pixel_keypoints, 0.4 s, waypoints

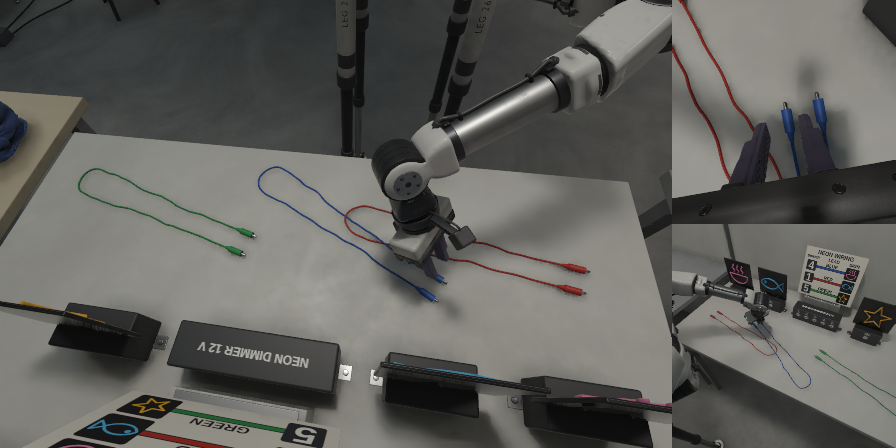R 177 70 600, 41 64 65, -59 73 -35, 30. Base. Camera 626, -5 -46 -89

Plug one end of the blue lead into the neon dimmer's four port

R582511548604556541591588543 B500500500
